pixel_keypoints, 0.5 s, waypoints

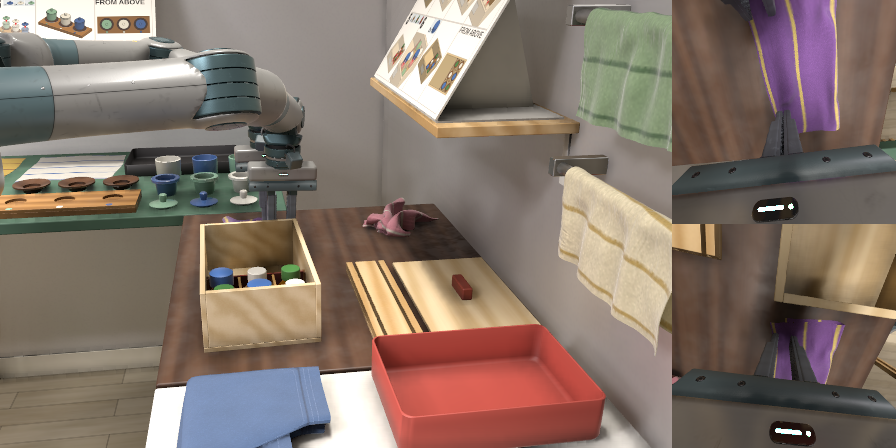R -110 41 1350, -4 94 34, -98 2 -19, 21. L -150 -10 1499, 0 94 35, -98 7 -17, 2. Base. Camera 532, 0 -94 -35

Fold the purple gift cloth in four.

R444451503455535503434536503 L429416501425494501437493502 B500500500
